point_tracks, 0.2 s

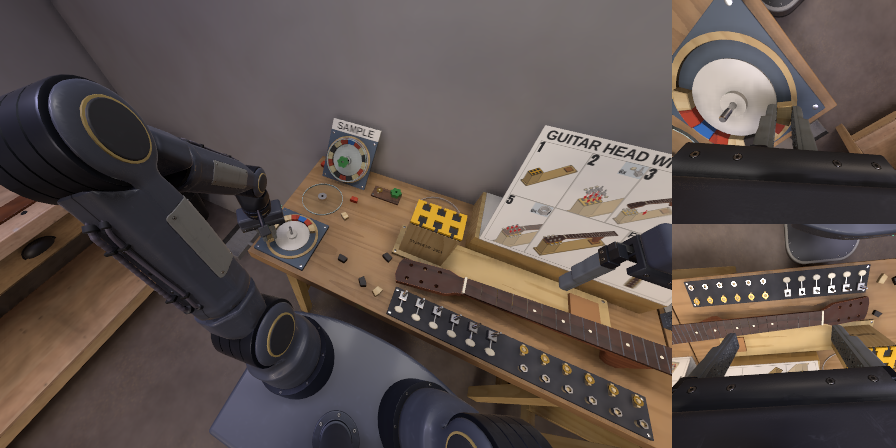R 382 102 326, 0 57 82, -90 -36 25, 110. L -195 34 710, 0 57 82, -95 26 -18, 17. Base. Camera 649, 0 -57 -82
0: (741.2, 258.0, 0.228)
1: (679.7, 321.0, 0.310)
2: (564.1, 278.5, 0.343)
10: (257.8, 209.1, 0.612)
11: (262.3, 236.2, 0.707)
12: (274.8, 232.8, 0.714)
base: (0.000, 0.000, 0.000)

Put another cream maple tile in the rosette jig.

0: (740.9, 257.7, 0.228)
1: (679.4, 320.7, 0.310)
2: (564.0, 278.3, 0.343)
10: (258.9, 211.3, 0.618)
11: (266.0, 237.2, 0.715)
12: (272.8, 235.3, 0.718)
